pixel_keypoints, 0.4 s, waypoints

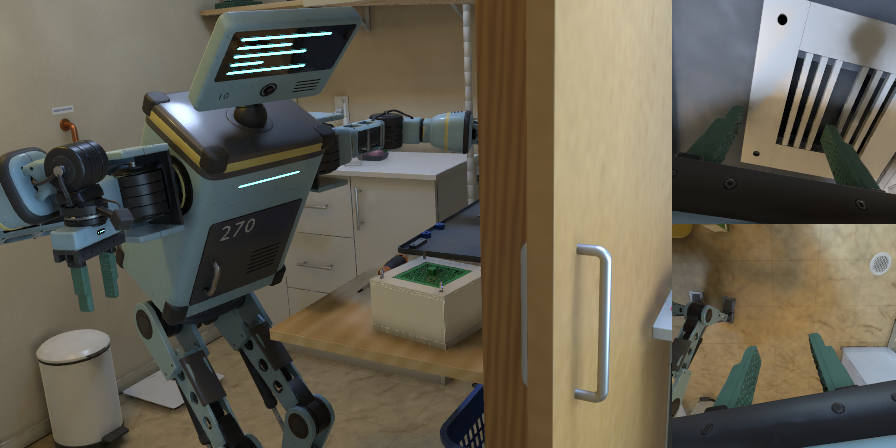R -370 113 1120, 7 96 26, -34 27 -90, 50. L 459 -49 2022, 6 96 27, 84 9 -54, 80. Base. Camera 542, -7 -96 -26

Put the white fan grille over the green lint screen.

R252496500 L660414501678478501644474501 B500500500
